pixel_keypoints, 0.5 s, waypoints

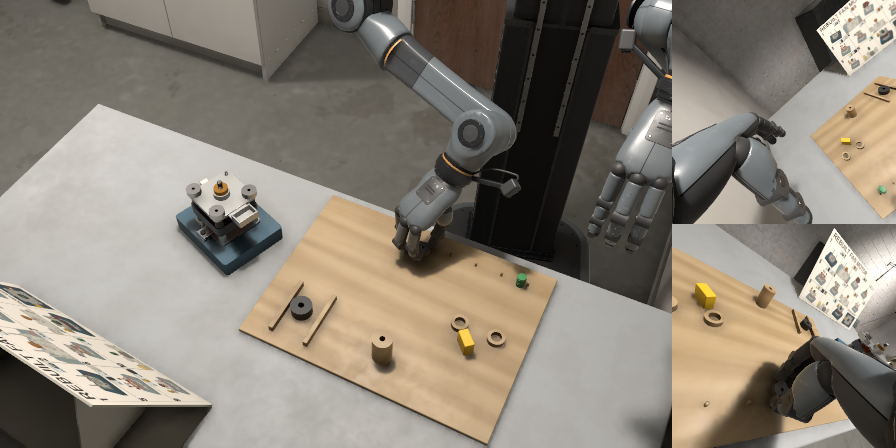R 147 37 1276, 3 63 78, -85 42 -31, 19, tips 17 27 124, 25 64 125, 6 63 125, -13 40 67. L 357 -29 946, 3 64 77, 55 -65 52, 96, tips 17 13 122, 29 -106 123, 6 -107 125, -18 -107 121. Base. Camera 1038, -3 -64 -77

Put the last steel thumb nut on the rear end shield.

R591462500591527498580536502t502518494i499492498m500492496r500500494 L810359500799422500766510500 B500500500
